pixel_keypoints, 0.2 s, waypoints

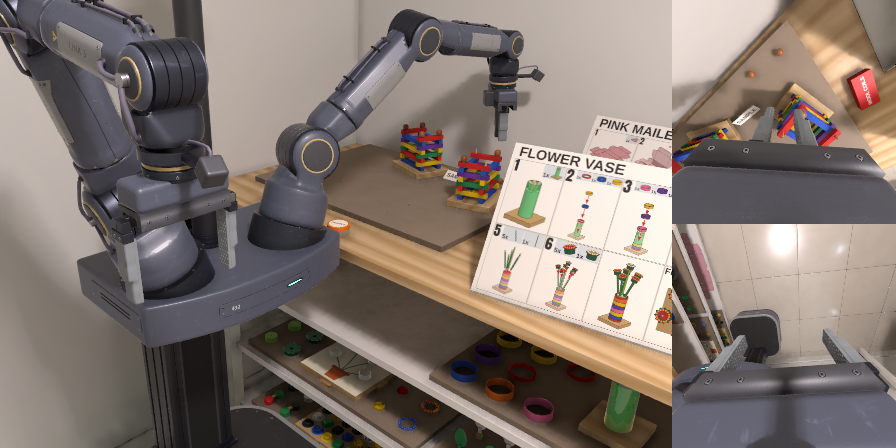R -174 56 727, -1 92 39, -71 27 -64, 110. L 420 -229 1633, 5 92 39, 0 39 -92, 28. Base. Camera 1426, 0 -92 -39

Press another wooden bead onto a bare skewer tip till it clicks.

R338422500 L663308529664379528660371528 B500500500
